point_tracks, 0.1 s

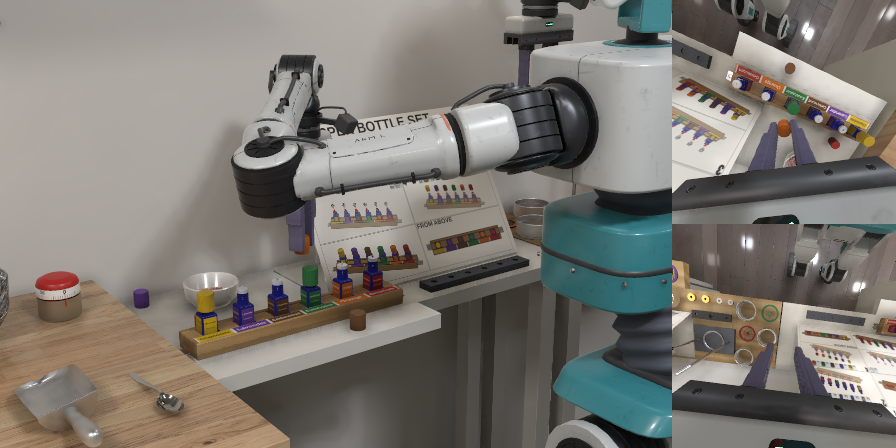R 369 -216 1703, 2 96 29, -84 17 -52, 38. L -54 26 1452, 1 96 29, -41 27 -87, 23. Base. Camera 554, -2 -96 -29
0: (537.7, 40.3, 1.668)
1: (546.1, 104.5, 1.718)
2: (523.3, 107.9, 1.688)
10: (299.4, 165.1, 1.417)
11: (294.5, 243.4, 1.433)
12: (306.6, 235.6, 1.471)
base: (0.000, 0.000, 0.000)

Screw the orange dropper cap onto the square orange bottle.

0: (537.7, 39.9, 1.668)
1: (546.1, 104.2, 1.718)
2: (523.3, 107.6, 1.688)
10: (313.0, 165.0, 1.418)
11: (314.0, 241.3, 1.443)
12: (314.4, 237.3, 1.463)
